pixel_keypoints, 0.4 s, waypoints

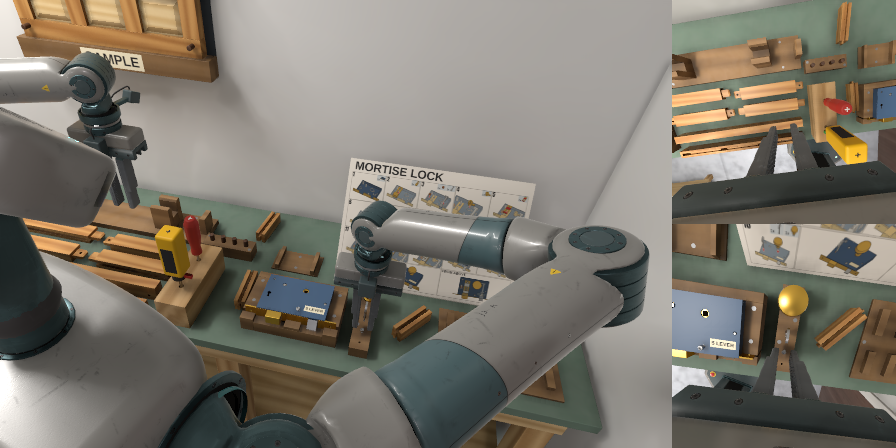R 57 203 928, -5 77 63, 98 17 -13, 20. L -439 -51 931, -5 78 63, 98 17 -13, 24. Base. Camera 805, 5 -77 -64

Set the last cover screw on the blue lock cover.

R531595514516650513535655513 L275387500 B500500500
